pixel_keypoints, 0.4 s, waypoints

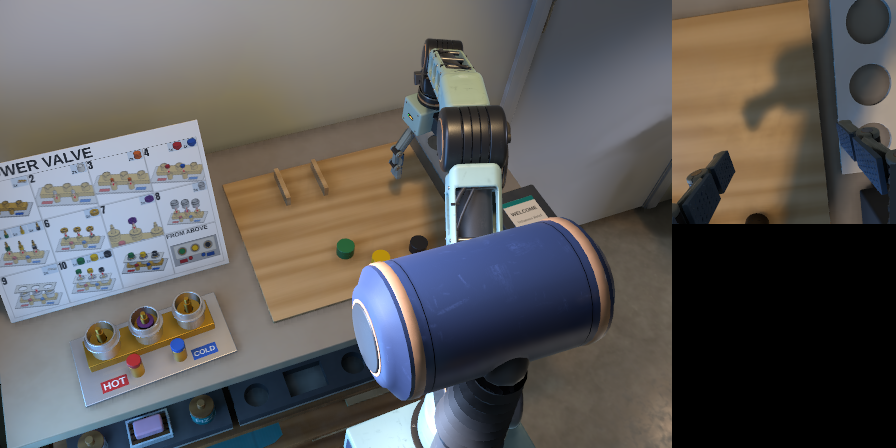R 180 -132 1498, -5 61 79, 88 -35 32, 105. Base. Camera 1193, 5 -61 -79

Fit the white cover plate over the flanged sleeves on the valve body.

R630332556595400556643380549 B500500500
